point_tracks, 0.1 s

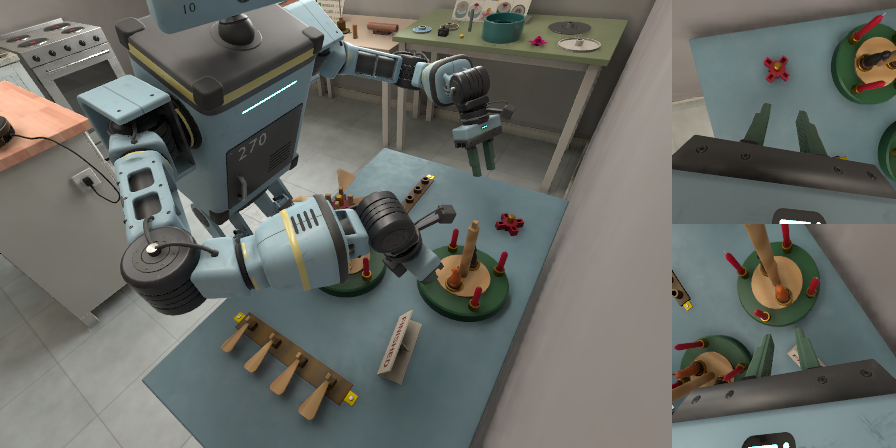R 170 89 669, 47 44 76, 52 56 -65, 30. L 378 -142 887, 31 89 33, -87 41 -29, 36. Base. Camera 700, -10 -71 -70
0: (403.0, 244.5, 0.578)
1: (414.6, 261.0, 0.685)
2: (432.3, 277.6, 0.653)
10: (474.7, 121.1, 0.847)
11: (474.4, 171.5, 0.879)
12: (490.8, 163.6, 0.895)
base: (0.000, 0.000, 0.000)

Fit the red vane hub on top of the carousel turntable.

0: (375.2, 250.2, 0.561)
1: (393.4, 267.3, 0.667)
2: (408.4, 286.1, 0.633)
10: (486.6, 136.6, 0.838)
11: (489.7, 186.5, 0.869)
12: (503.7, 176.8, 0.889)
